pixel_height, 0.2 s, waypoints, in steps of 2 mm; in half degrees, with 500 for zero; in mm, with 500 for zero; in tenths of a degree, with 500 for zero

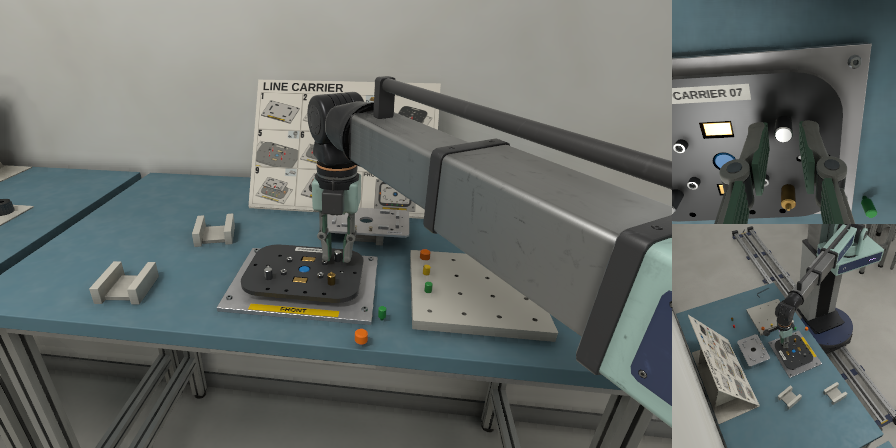R 1 380 631, 0 100 0, 99 0 -17, 23. Base. Camera 1279, 0 46 89, 100 0 0

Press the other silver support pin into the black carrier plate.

R336250449500500500500 B500500500
